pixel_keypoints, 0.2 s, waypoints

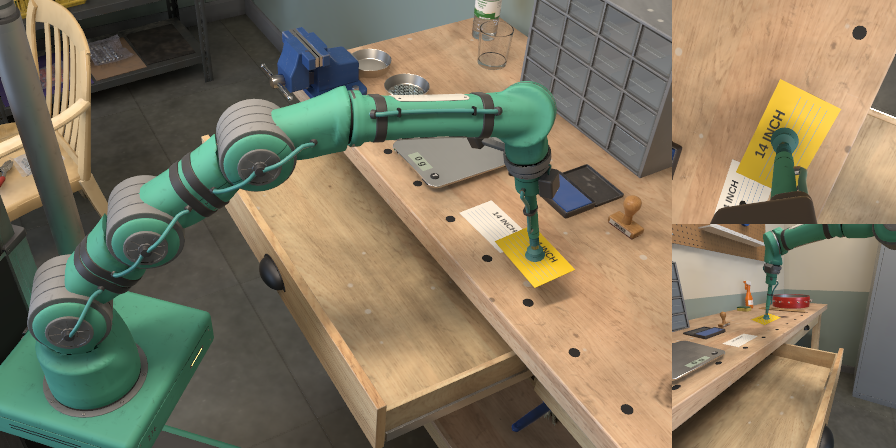R 339 56 1329, 23 70 68, -52 68 -52, 0. Camera 1865, 0 -75 -67

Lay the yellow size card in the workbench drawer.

R680473498687542497683554497
